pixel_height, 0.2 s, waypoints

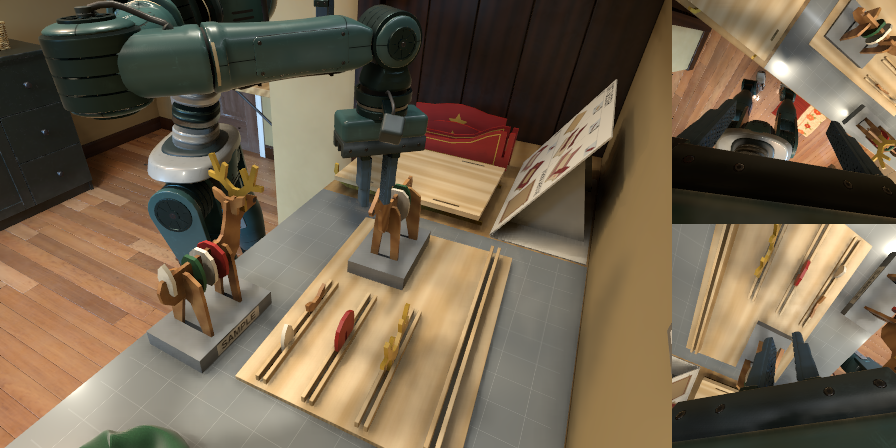R 60 307 531, 0 100 1, -96 0 -26, 21. L -17 169 898, 0 100 0, -8 0 -100, 110. Base. Camera 543, 1 56 83, 100 -2 0

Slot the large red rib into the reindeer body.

R362218219499519500505 L324036374 B500500500
